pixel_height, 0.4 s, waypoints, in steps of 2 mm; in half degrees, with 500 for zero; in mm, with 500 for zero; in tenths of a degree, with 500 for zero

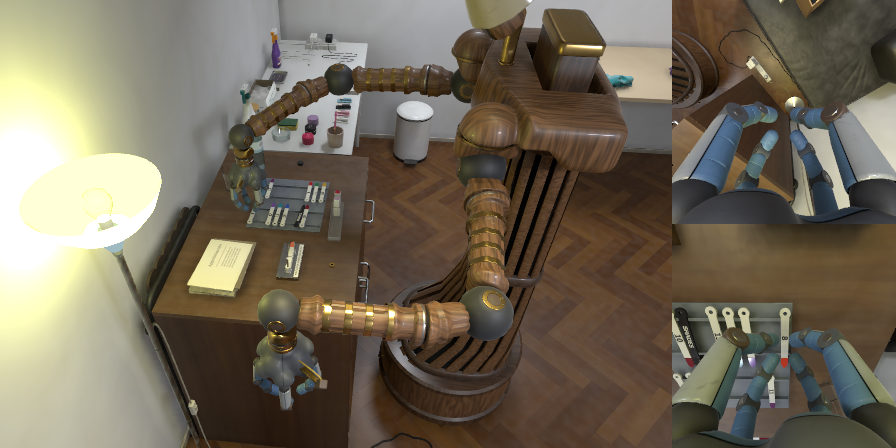R -307 1154 1397, 1 100 0, -63 1 78, 28, tips 0 -23 179, 24 0 179, 0 24 179, -24 0 179. L -109 1044 602, 0 100 0, 3 0 -100, 33, tips 0 26 179, 26 0 179, 0 -26 178, -27 0 179. Base. Camera 2062, 0 67 74, 100 0 0

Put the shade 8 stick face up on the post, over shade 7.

R251210437501502501499t500500500i500500500m500500500r500500500 L288387509500500500501t500500500i500500500m500500500r500500500 B500500500
